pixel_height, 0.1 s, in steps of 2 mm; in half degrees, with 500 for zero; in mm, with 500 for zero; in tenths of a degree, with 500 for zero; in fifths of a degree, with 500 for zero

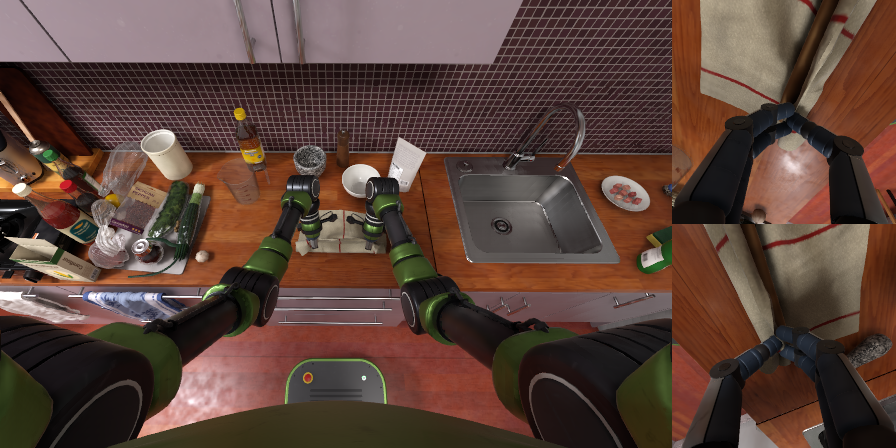R 118 884 448, 4 99 16, 26 -16 95, 0, tips 0 -10 145, 12 0 146, -12 1 146. L -82 884 455, -4 99 16, 26 16 -95, 0, tips 0 12 143, 12 3 145, -12 3 144. Base. Head 0 60. Camera 1828, 0 87 50, 100 0 0

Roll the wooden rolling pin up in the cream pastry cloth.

R369235470498500500500t500526484i500480488m500479488 L311233470498500500500t500480490i500517490m500513492 B500500500 E500500
